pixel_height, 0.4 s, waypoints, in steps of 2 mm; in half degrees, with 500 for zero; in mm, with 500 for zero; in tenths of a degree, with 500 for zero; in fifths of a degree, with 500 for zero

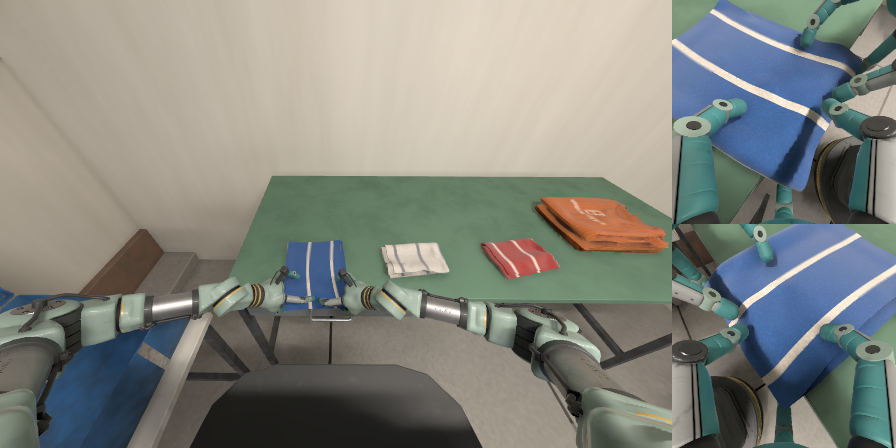R -4 658 381, -61 67 43, 77 37 52, 90, tips 0 -53 146, 46 27 147, -45 26 147. L -119 654 385, 61 67 43, 77 -37 -52, 94, tips 0 55 147, 47 -28 147, -48 -28 147. Base. Head 0 42. Camera 1464, 0 67 74, 100 0 0

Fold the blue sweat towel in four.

R334295404500500500485t500506500i494496499m506498499 L297293406500500500486t500492500i494504500m506504500 B500500500
